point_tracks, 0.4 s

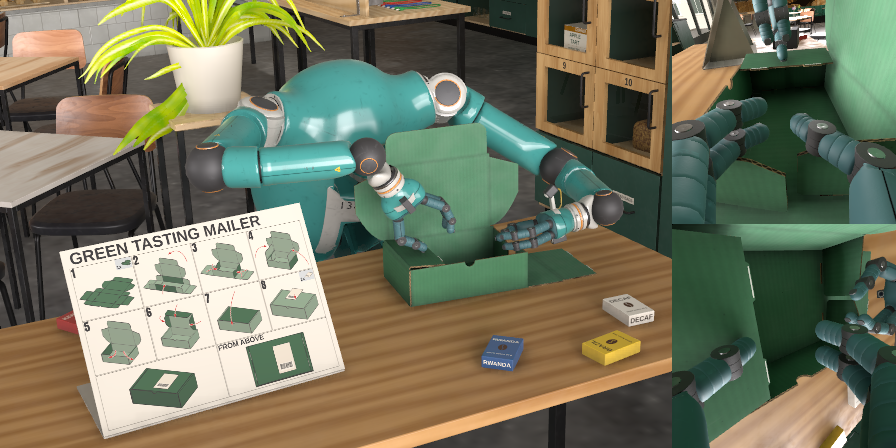R 195 23 2012, 58 64 50, 76 -64 -7, 47, tips 0 -31 145, 12 33 146, -12 33 147. L 346 29 2064, -94 27 -20, -26 -19 95, 17, tips 0 14 143, 12 -21 146, -12 -19 145. Base. Camera 1608, -5 -94 -34
0: (399.3, 195.3, 1.952)
1: (419.4, 245.2, 2.014)
2: (445.3, 223.7, 2.010)
3: (0.000, -0.031, 0.145)
4: (0.012, 0.033, 0.146)
5: (-0.012, 0.033, 0.147)
10: (556.1, 221.5, 2.088)
11: (499.9, 235.4, 2.082)
12: (507.3, 239.1, 2.047)
13: (0.000, 0.014, 0.143)
14: (0.012, -0.021, 0.146)
15: (-0.012, -0.019, 0.145)
base: (0.000, 0.000, 0.000)

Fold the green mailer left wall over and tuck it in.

0: (390.1, 191.6, 1.943)
1: (412.9, 241.0, 2.006)
2: (439.2, 216.9, 1.999)
3: (0.000, -0.035, 0.146)
5: (-0.012, 0.034, 0.147)
10: (555.7, 228.5, 2.095)
11: (498.7, 241.7, 2.094)
12: (508.0, 247.0, 2.050)
13: (0.000, 0.021, 0.145)
15: (-0.012, -0.022, 0.146)
